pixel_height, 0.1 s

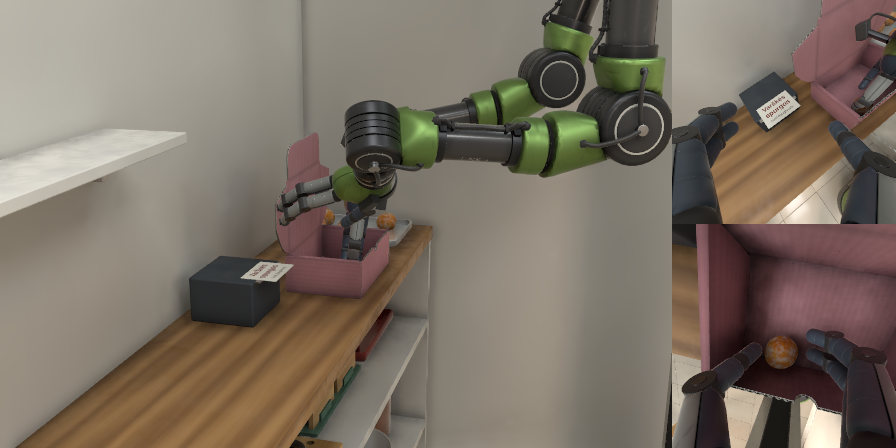R 22 492 1474, -16 98 -10, 2 11 99, 48, tips 0 -33 145, 12 32 146, -12 32 147. L -31 355 1282, -59 59 55, 79 28 55, 101, tips 0 59 146, 12 -58 146, -12 -58 146. Base. Camera 534, 0 28 96, 100 1 0

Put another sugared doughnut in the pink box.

R355231088506507506504t500498500i500502500m500502500 L317215180500500500501t500500500i500500500m500500500 B500500500
